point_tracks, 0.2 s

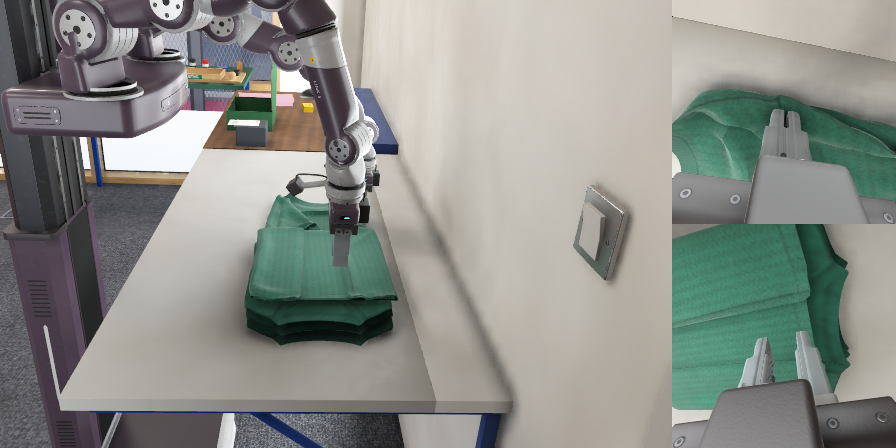R 7 57 1055, -6 86 51, 3 52 -86, 24. L 65 -35 1542, -4 91 41, 4 41 -91, 2. Base. Camera 632, 5 -91 -41
0: (343.1, 196.8, 0.993)
1: (338.5, 247.1, 1.074)
2: (339.4, 260.6, 1.036)
10: (361.4, 168.0, 1.493)
11: (359.1, 211.7, 1.532)
12: (358.5, 208.4, 1.552)
base: (0.000, 0.000, 0.000)

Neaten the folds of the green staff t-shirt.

0: (343.0, 196.8, 0.993)
1: (338.4, 247.1, 1.074)
2: (339.3, 260.5, 1.036)
10: (360.4, 162.4, 1.491)
11: (358.1, 206.3, 1.530)
12: (357.4, 203.0, 1.551)
